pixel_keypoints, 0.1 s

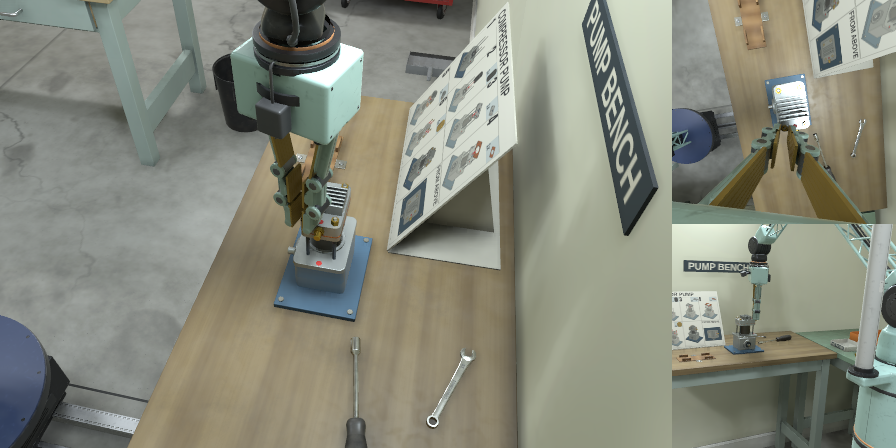R -45 -17 745, -2 68 73, 87 37 -32, 15. Base. Camera 725, 2 -68 -74

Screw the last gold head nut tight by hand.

R466377498452478494484485503 B500500500
